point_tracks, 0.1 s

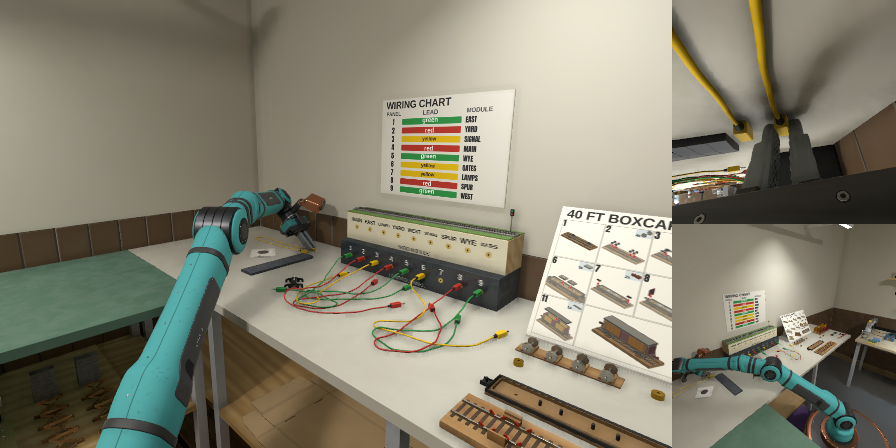R -96 84 1477, 58 78 -24, 56 -18 81, 11. Camera 417, 0 -98 -21
0: (291.8, 220.6, 1.505)
1: (307.0, 246.2, 1.464)
2: (312.1, 244.4, 1.489)

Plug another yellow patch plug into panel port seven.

0: (291.4, 217.9, 1.504)
1: (307.6, 243.1, 1.468)
2: (310.9, 242.0, 1.484)
